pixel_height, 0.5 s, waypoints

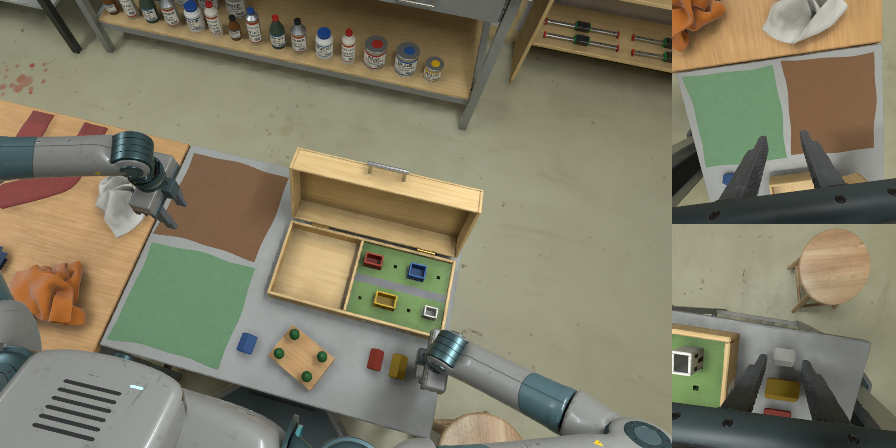R 224 1210 142, 0 100 0, -25 0 -97, 51. L -374 1011 470, 0 100 0, 25 0 97, 49. Base. Camera 1265, 0 92 40, 100 0 0

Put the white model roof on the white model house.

R423370016500500500500 L175212254 B500500500
